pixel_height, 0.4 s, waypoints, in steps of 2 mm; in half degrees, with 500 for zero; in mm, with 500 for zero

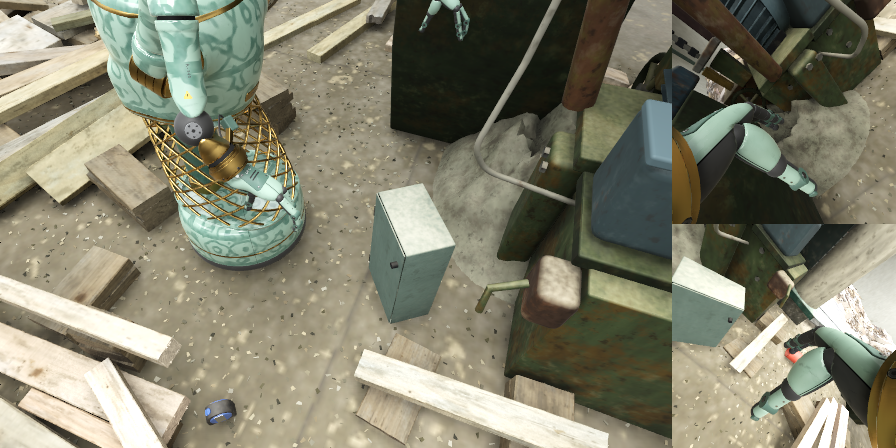R -119 563 451, 0 100 0, 93 0 -38, 81, tips 13 -10 103, 18 89 104, 3 90 105. L 261 522 1003, 0 100 0, -93 0 38, 81, tips 13 10 103, 18 -89 104, 3 -89 105. Camera 1131, -1 80 61, 100 1 0

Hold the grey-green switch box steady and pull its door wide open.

R272215282 L440033302
